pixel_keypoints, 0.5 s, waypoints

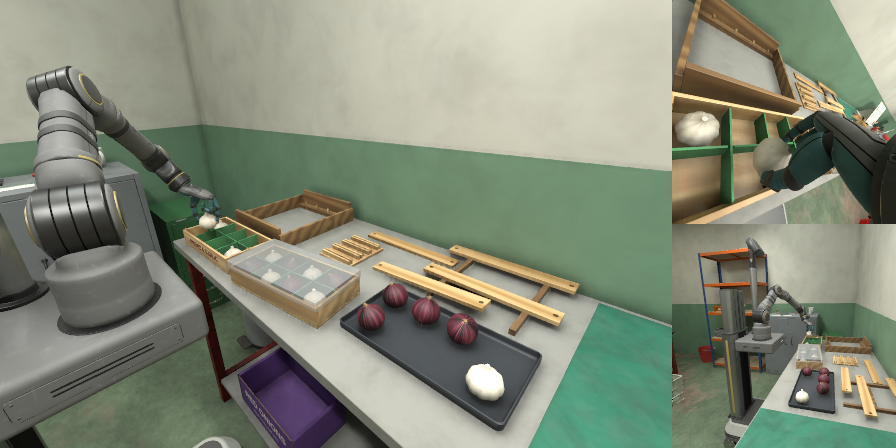R -391 -18 966, 5 92 39, 100 -3 -4, 30, tips 12 10 104, 12 67 105, 5 37 53. Base. Camera 1204, -4 -92 -38

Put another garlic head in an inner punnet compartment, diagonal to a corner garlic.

R365442509367498507378497508t500515498i501485498m500500501 B500500500
